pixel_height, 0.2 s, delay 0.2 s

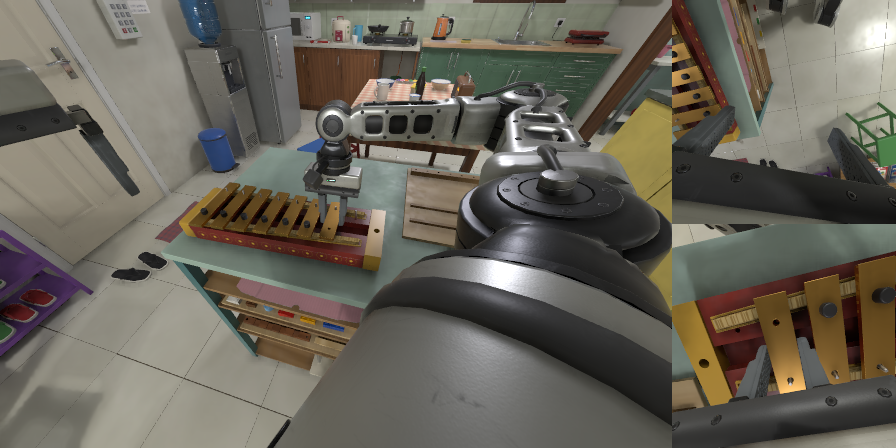R -8 357 384, -3 99 -13, -98 0 21, 32. L -287 155 180, 0 100 0, -63 0 -78, 110. Base. Head -51 44. Camera 430, 0 70 71, 100 0 0

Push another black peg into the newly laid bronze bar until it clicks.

R332217071500500500515 L060209275 B500500500
